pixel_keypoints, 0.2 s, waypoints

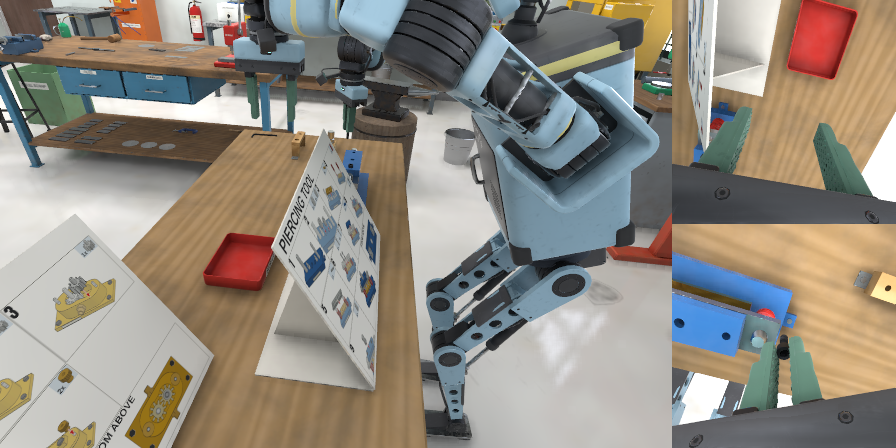R 36 -282 1077, -6 82 56, -41 -53 74, 11. L -116 -206 685, -4 83 56, -99 -10 8, 57. Base. Camera 1380, 5 -83 -56

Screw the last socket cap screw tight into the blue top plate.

R518288463518355470513352460 L433226500 B500500500
